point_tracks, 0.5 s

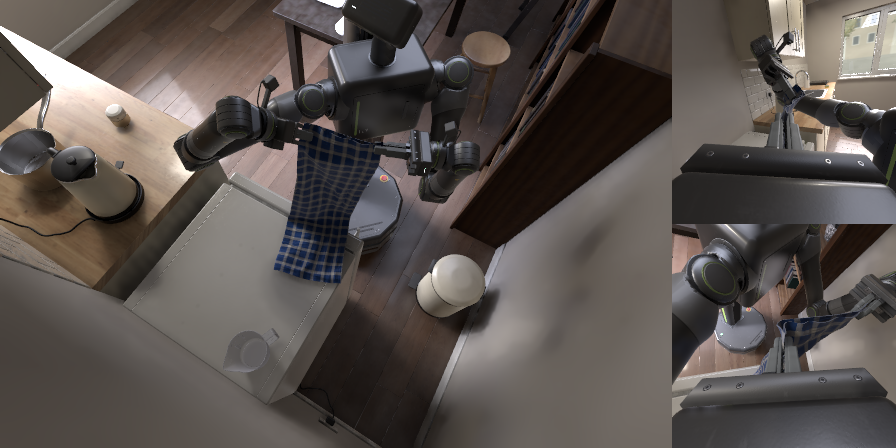R -73 -217 855, 62 -3 79, 75 34 -58, 2. L 104 -182 835, -99 -12 -2, 8 -81 58, 3. Camera 1103, 1 -40 -92
0: (267.6, 125.3, 0.761)
1: (302.1, 133.8, 0.861)
2: (308.5, 135.6, 0.849)
10: (427.7, 153.2, 0.838)
11: (378.3, 144.0, 0.842)
12: (378.2, 150.5, 0.829)

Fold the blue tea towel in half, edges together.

0: (276.2, 140.0, 0.808)
1: (304.8, 145.8, 0.913)
2: (310.7, 147.5, 0.903)
10: (422.4, 165.0, 0.892)
11: (376.1, 156.6, 0.896)
12: (375.9, 162.1, 0.884)
